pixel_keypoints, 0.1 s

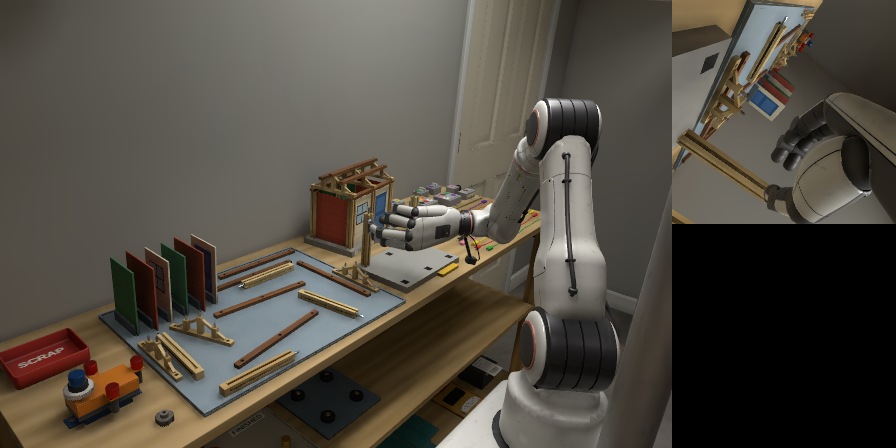R 111 0 1285, -80 -24 55, -60 33 -73, 30, tips 21 41 176, 33 92 178, 9 92 178, -14 57 94, -30 55 85. Base. Camera 616, 4 -93 -36

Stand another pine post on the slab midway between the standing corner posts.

R589515495547493485538510480t500500500i500500500m500500500r500500500l500500500 B500500500
